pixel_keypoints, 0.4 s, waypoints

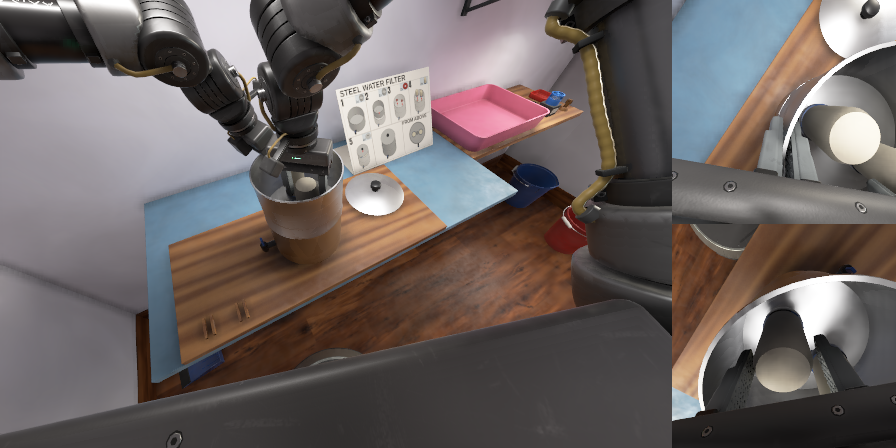R -64 -71 487, 0 59 81, -99 -14 10, 61. L -155 -157 552, 23 34 91, 76 52 -38, 5. Base. Camera 608, 0 -59 -81

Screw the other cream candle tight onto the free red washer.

R462378500485453501455448499 L408352504439407506434403501 B500500500
